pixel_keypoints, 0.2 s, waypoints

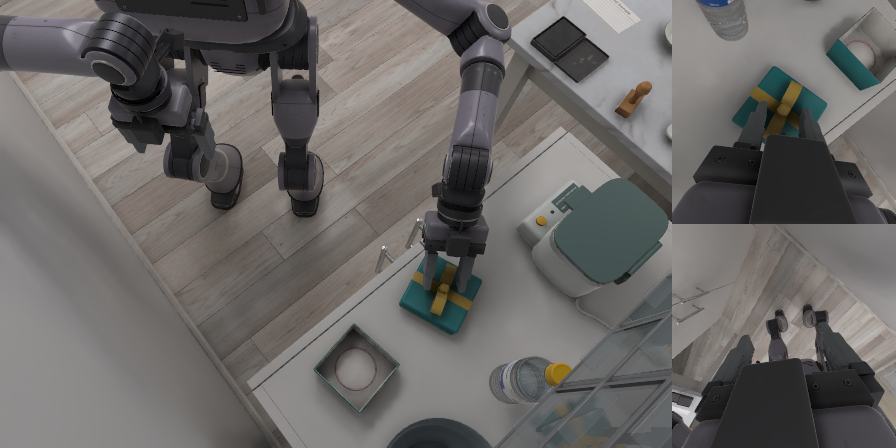R -242 -120 745, -1 36 93, -99 -10 3, 94. L 185 98 845, -6 87 49, -100 -8 1, 47. Camera 873, 1 -36 -93

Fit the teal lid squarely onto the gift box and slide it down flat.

R312310500 L619495502588585502624588502
